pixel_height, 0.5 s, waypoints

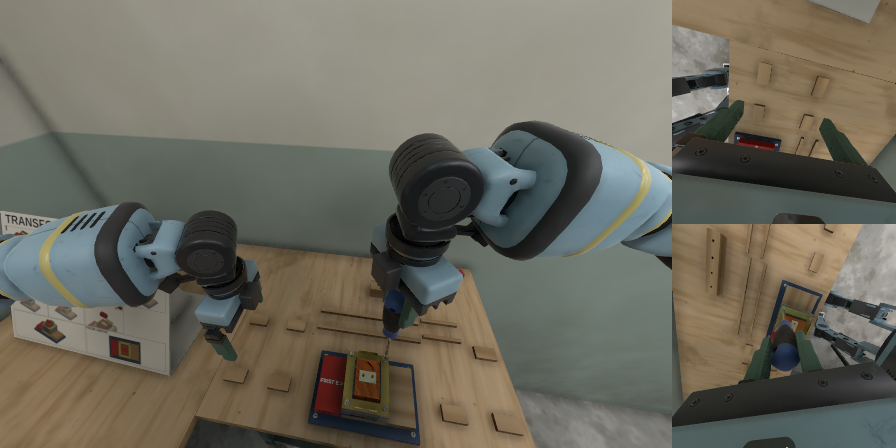R 92 315 203, 1 100 0, 39 -1 -92, 32. L -175 432 244, 0 100 0, 15 0 99, 106. Head 0 38. Camera 564, 0 62 79, 100 0 0

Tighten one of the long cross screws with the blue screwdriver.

R398306250498367501490 L244322131
